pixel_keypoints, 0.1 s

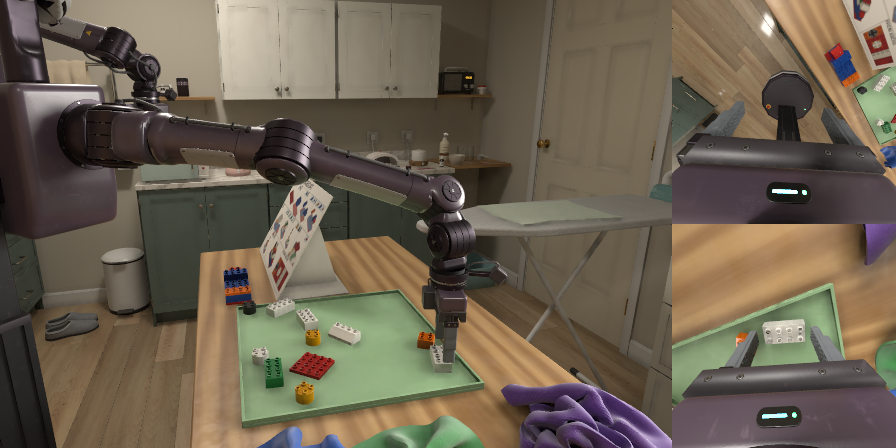R 206 227 859, 1 96 27, -5 27 -96, 74. L -487 -194 1201, 1 96 27, 87 13 -48, 110. Base. Camera 497, -1 -96 -27

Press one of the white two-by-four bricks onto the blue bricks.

R609601505602669504610709505 L312320500 B500500500
